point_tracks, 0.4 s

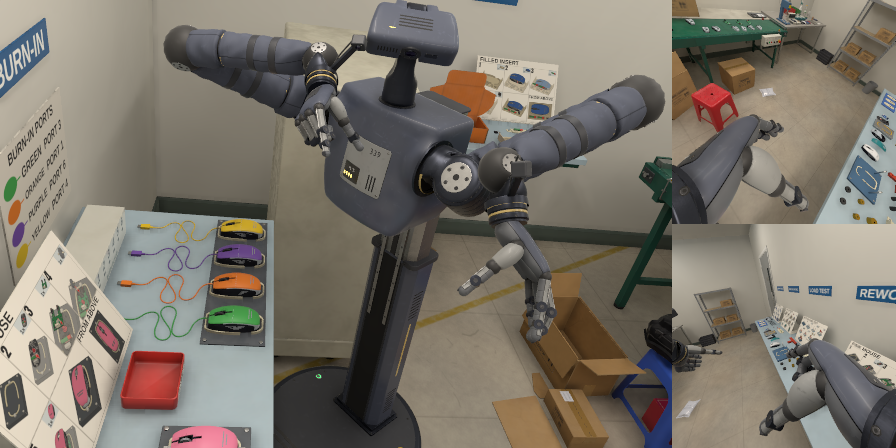R 11 -137 1062, 44 89 -8, -53 19 -83, 72, tips 15 -12 123, 16 105 124, 6 44 75, -10 40 66, -21 39 60. L 240 126 858, -55 82 -18, -83 -53 16, 96, tips 15 12 123, 21 -106 124, 4 -106 125, -13 -107 122, -28 -104 102. Base. Camera 991, 14 -84 -53
0: (312.0, 88.9, 1.071)
1: (354.1, 145.0, 1.099)
2: (327.5, 149.1, 1.024)
3: (0.015, -0.012, 0.123)
4: (0.016, 0.105, 0.124)
5: (0.006, 0.044, 0.075)
6: (-0.010, 0.040, 0.066)
7: (-0.021, 0.039, 0.060)
10: (539.7, 242.1, 0.879)
11: (465.0, 288.0, 0.867)
12: (535.0, 331.9, 0.848)
13: (0.015, 0.012, 0.123)
14: (0.021, -0.106, 0.124)
15: (0.004, -0.106, 0.125)
16: (-0.013, -0.107, 0.122)
17: (-0.028, -0.104, 0.102)
base: (0.000, 0.000, 0.000)

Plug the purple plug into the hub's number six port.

0: (286.5, 108.3, 1.080)
1: (324.1, 164.7, 1.094)
2: (303.4, 168.4, 1.044)
3: (0.015, 0.008, 0.119)
4: (0.015, 0.083, 0.114)
10: (539.6, 242.0, 0.880)
11: (465.0, 287.9, 0.867)
12: (535.0, 331.7, 0.848)
